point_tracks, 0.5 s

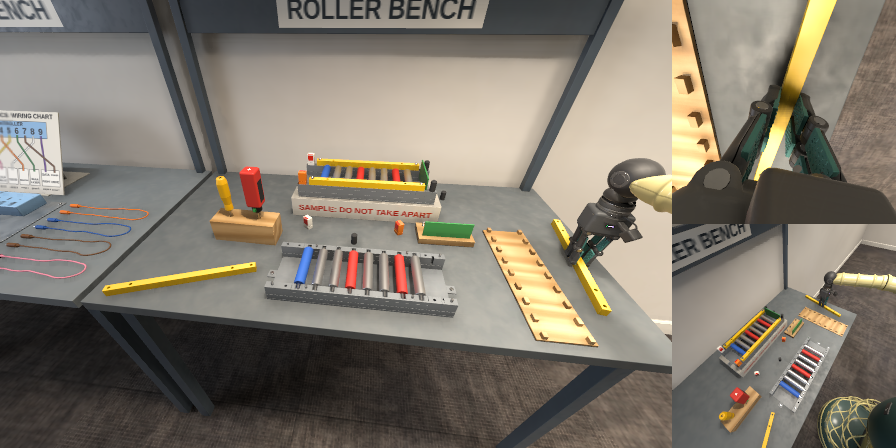R 659 84 740, 0 80 60, 95 18 -24, 18. Base. Camera 543, 0 -80 -61
0: (604.4, 217.9, 0.668)
1: (570.1, 252.5, 0.744)
2: (586.3, 255.3, 0.735)
base: (0.000, 0.000, 0.000)

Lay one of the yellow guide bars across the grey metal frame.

0: (601.4, 193.7, 0.628)
1: (569.4, 233.2, 0.703)
2: (578.7, 235.1, 0.697)
